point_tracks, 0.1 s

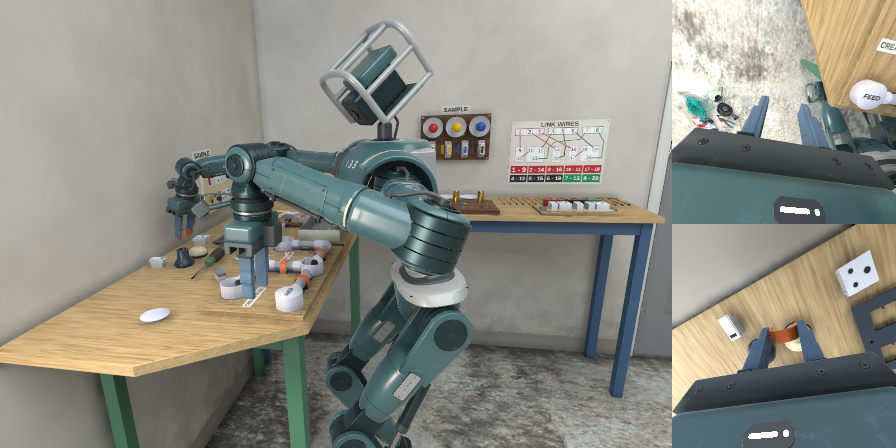R -488 25 1278, -19 91 36, 41 -25 87, 36. L -138 105 682, -2 96 27, 24 -26 93, 42. Base. Camera 1277, -4 -96 -26
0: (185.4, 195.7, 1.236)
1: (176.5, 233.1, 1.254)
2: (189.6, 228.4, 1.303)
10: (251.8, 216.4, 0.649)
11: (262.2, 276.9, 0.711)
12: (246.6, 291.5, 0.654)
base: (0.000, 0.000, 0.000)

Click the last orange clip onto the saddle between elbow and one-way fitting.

0: (196.2, 192.9, 1.225)
1: (193.3, 228.3, 1.269)
2: (199.5, 226.7, 1.284)
10: (251.7, 216.4, 0.650)
11: (262.1, 276.9, 0.711)
12: (246.6, 291.5, 0.654)
